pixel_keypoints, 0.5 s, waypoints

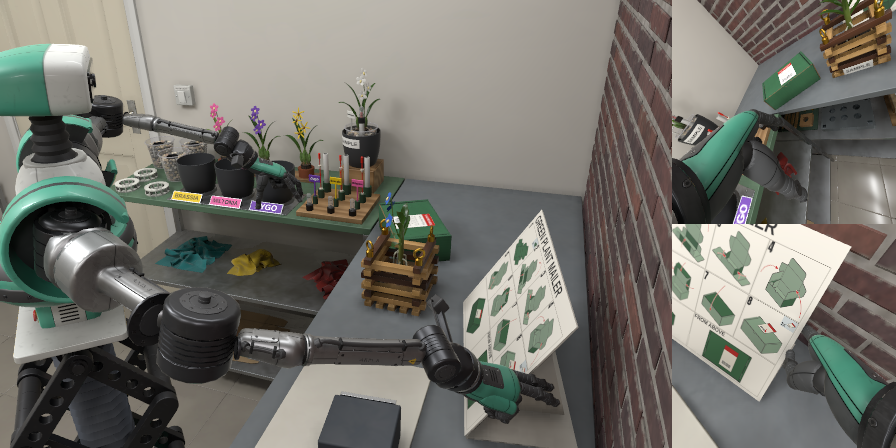R 255 301 933, 5 68 73, 100 -4 -3, 58, tips 24 77 99, 26 147 92, 4 153 102, -9 33 67, -20 34 62. L -161 -64 1557, 13 88 47, -97 20 -12, 96, tips 15 12 123, 24 -106 124, 6 -106 126, -10 -41 66, -21 -39 60. Base. Camera 1650, -4 -89 -45

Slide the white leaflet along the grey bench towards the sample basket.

R656659586626714577665711579t500500500i503489513m500501499r500500501l501500500 L435406501424471501461459500i500500500m500500500r500500500l500500500 B500500500
